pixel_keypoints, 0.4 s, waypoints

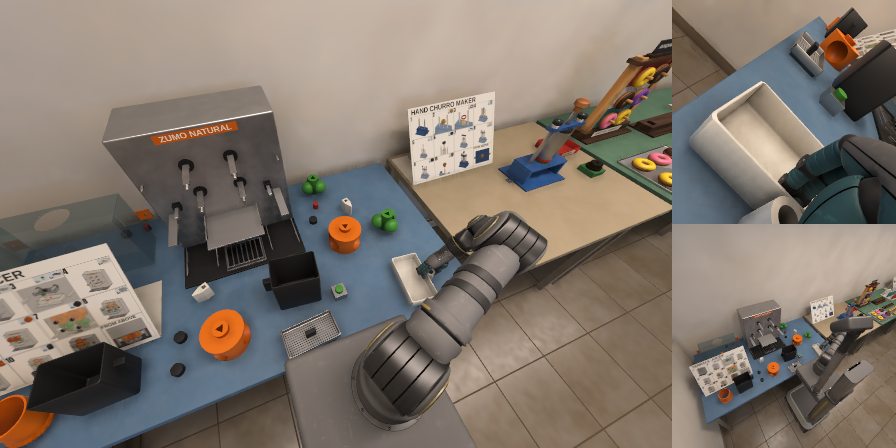R 300 161 854, -5 65 76, -97 16 -20, 26, tips 13 20 104, 18 57 105, 4 58 105. Base. Camera 784, 0 -64 -77

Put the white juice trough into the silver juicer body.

R606537482597568482588570486t501515496i499489497m500493498 B500500500
